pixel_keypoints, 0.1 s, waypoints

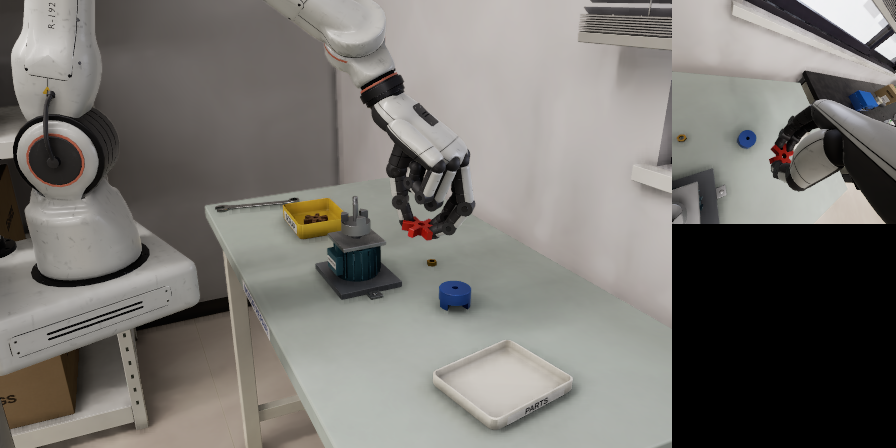R 131 -8 916, -9 90 42, 90 25 -34, 27, tips 22 44 175, 33 89 177, 9 95 177, -14 61 79, -31 60 72. Camera 1314, -4 -93 -37

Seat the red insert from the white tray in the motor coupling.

R583367524563472521582479524t500509497i500499500m500490497r500500500l501500500
